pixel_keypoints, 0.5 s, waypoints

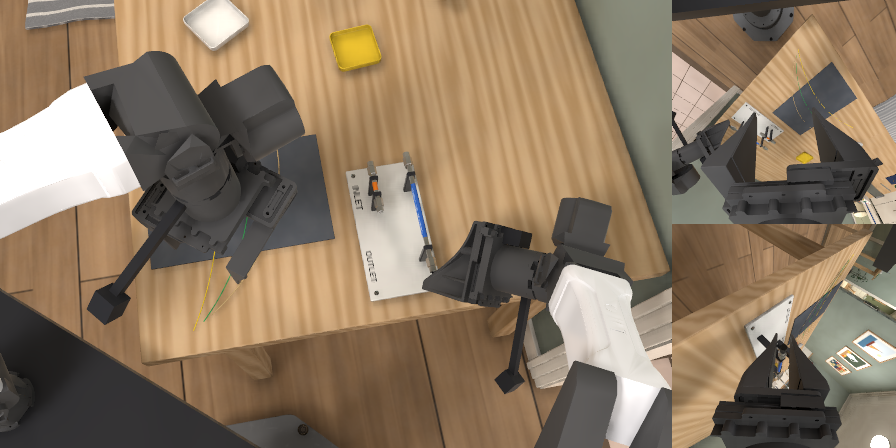R 130 82 875, -72 -16 67, -66 -13 -74, 17. L -134 36 688, 4 31 95, -88 -45 18, 75. Camera 912, -1 -33 -94

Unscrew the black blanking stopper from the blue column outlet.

R689628538600593501595585494 L340497500
